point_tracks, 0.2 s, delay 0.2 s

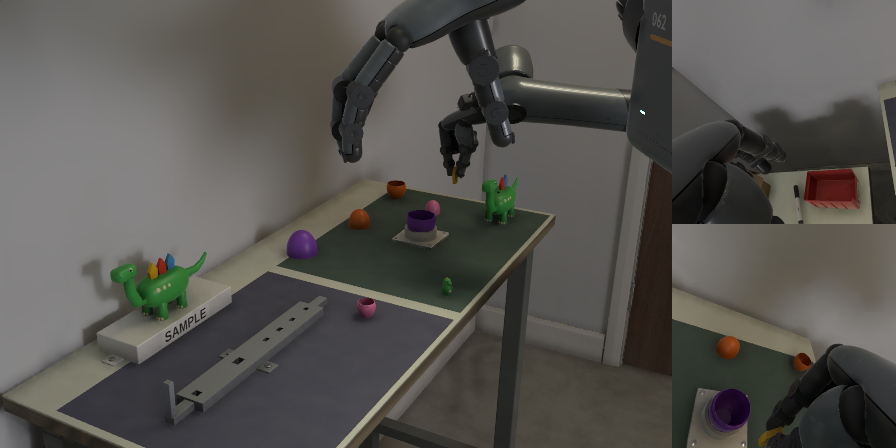R 220 -103 1513, 0 93 38, -50 -33 80, 0, tips 16 36 123, 24 52 125, 6 45 64, -14 43 57. L 69 -70 632, 0 93 38, 100 -3 7, 96, tips 17 13 122, 29 -106 123, 6 -107 125, -18 -107 121. Base. Camera 631, 0 -93 -38
0: (458.9, 102.7, 1.468)
1: (458.3, 168.5, 1.505)
2: (451.6, 165.5, 1.521)
3: (0.016, 0.036, 0.123)
4: (0.024, 0.052, 0.125)
5: (0.006, 0.045, 0.064)
6: (-0.014, 0.043, 0.057)
10: (431.0, -32.0, 0.586)
11: (499.0, 129.6, 0.636)
12: (349.1, 133.5, 0.628)
13: (0.017, 0.013, 0.122)
14: (0.029, -0.106, 0.123)
15: (0.006, -0.107, 0.125)
16: (-0.018, -0.107, 0.121)
base: (0.000, 0.000, 0.000)

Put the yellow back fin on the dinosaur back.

0: (489.8, 93.0, 1.540)
1: (488.6, 156.0, 1.577)
2: (481.8, 153.3, 1.593)
3: (0.019, 0.044, 0.121)
4: (0.023, 0.043, 0.121)
6: (-0.013, 0.043, 0.056)
10: (430.6, -31.7, 0.586)
11: (498.7, 129.9, 0.636)
12: (348.7, 133.7, 0.628)
